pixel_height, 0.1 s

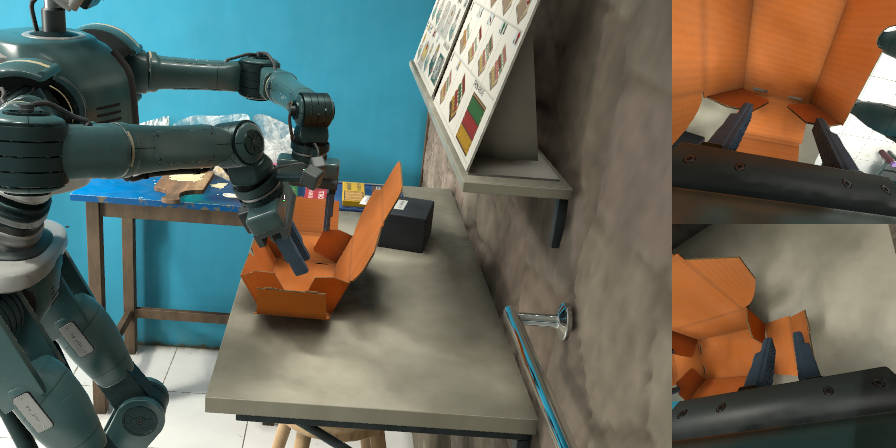R -20 474 1110, 46 87 18, -3 22 -97, 23. L -23 521 1403, -2 100 -1, -100 -2 3, 75. Base. Camera 603, 2 35 94, 100 -7 0

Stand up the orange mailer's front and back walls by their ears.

R303272123516497509501 L303224076501501503491 B500500500
